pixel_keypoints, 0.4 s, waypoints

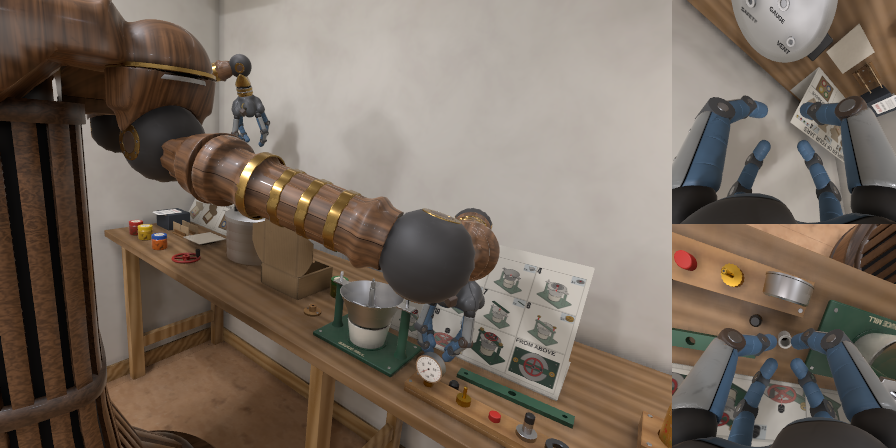R 235 279 851, -20 97 15, -37 -22 90, 36, tips 0 -28 179, 28 0 179, 0 28 179, -28 0 179. L -334 -340 1528, 6 84 54, -66 44 -61, 69, tips 0 45 179, 45 0 179, 0 -44 179, -44 0 178. Base. Camera 1304, 8 -97 -25

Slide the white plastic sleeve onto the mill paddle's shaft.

R611629505607714502590691508t500500500i500500500m500500500r500500500 L412330500410378502425370498t500500500i500500500m500500500r500500500 B500500500
